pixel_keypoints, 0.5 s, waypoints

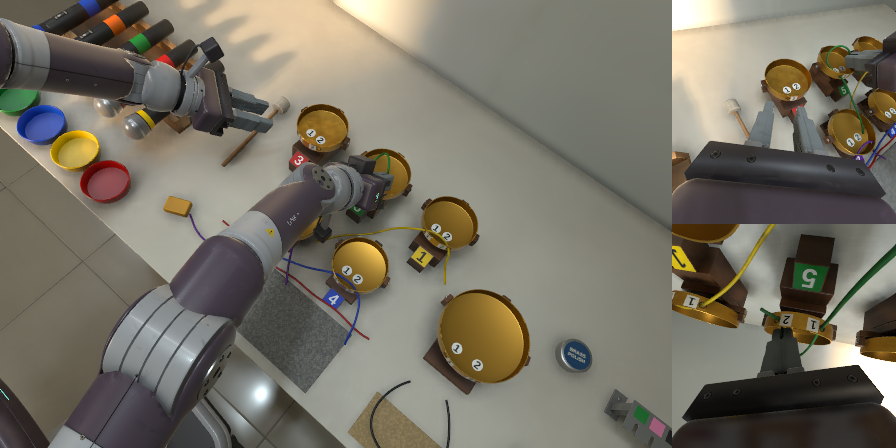R 85 -76 755, 56 -15 81, -79 -39 47, 3. L -132 -191 748, 74 7 67, 24 90 -37, 30. Camera 749, 10 -40 -91

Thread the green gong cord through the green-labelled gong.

R510444501555441496537431505 L361310500
